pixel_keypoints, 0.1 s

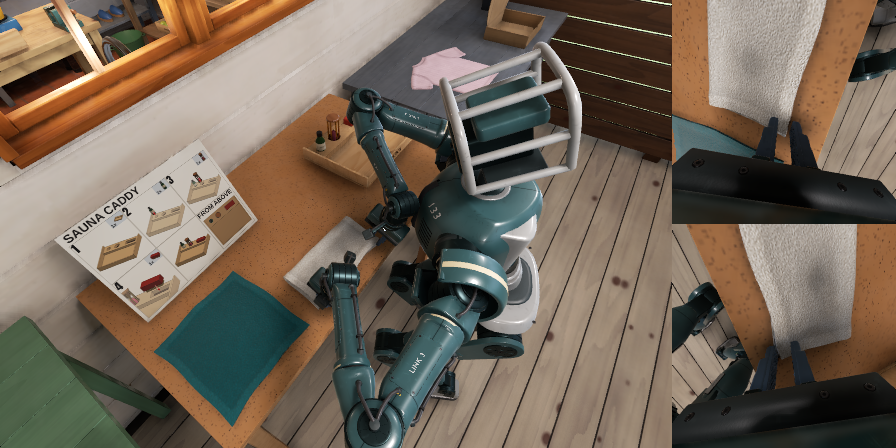R 117 42 1042, -22 42 88, -75 -65 12, 20. L -32 199 935, -22 41 89, 75 66 -12, 18. Base. Camera 883, -5 -61 -79

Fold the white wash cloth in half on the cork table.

R553494500545528500532512501 L496594501493620500481603501 B500500500
